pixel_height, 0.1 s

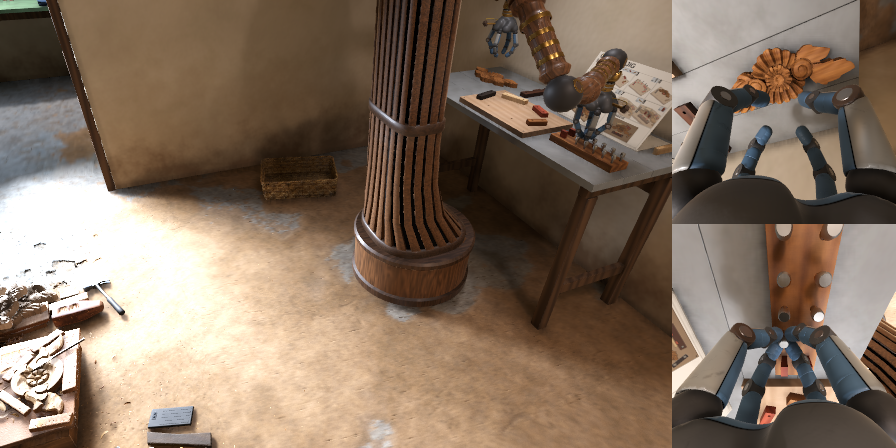R 986 747 1659, 0 100 1, -92 -1 39, 12, tips 0 -16 178, 15 0 180, 0 16 180, -16 0 180. L 875 666 2507, 0 100 0, -74 0 67, 62, tips 0 41 179, 41 0 179, 0 -41 179, -41 0 178. Base. Camera 808, 1 58 81, 100 -1 0

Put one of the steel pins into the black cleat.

R588128084500500500488t500506497i492500495m500490495r509500495 L499051143500500500501t500500500i500500500m501500500r500500500 B500500500
